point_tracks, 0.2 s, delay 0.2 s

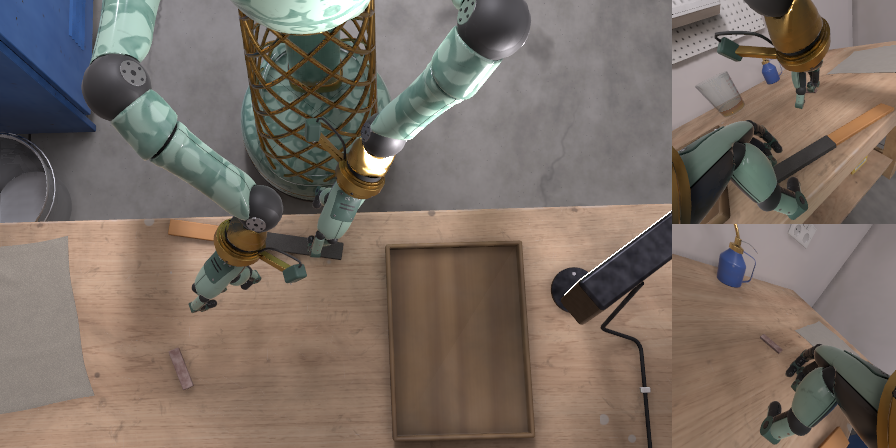R -149 101 1034, 12 36 93, -87 48 -7, 24, tips 13 14 90, 13 65 91, 5 37 62. L -34 -2 1049, -39 9 92, 14 -98 15, 24, tips 13 -14 91, 13 -65 91, 6 -37 63. Camera 1087, 0 -16 -99
0: (204.9, 269.4, 0.923)
1: (243.2, 287.2, 1.035)
2: (215.3, 302.6, 1.032)
3: (0.013, 0.014, 0.090)
4: (0.013, 0.065, 0.091)
5: (0.005, 0.037, 0.062)
10: (345.0, 213.1, 0.938)
11: (313.8, 206.5, 1.052)
12: (309.2, 236.8, 1.045)
13: (0.013, -0.014, 0.091)
14: (0.013, -0.065, 0.091)
15: (0.006, -0.037, 0.063)

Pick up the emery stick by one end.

0: (199.0, 279.2, 0.923)
1: (238.9, 299.3, 1.034)
2: (210.4, 314.1, 1.031)
5: (0.006, 0.037, 0.063)
10: (345.1, 213.7, 0.943)
11: (313.9, 207.0, 1.057)
12: (309.4, 237.4, 1.050)
13: (0.013, -0.013, 0.090)
15: (0.005, -0.037, 0.063)
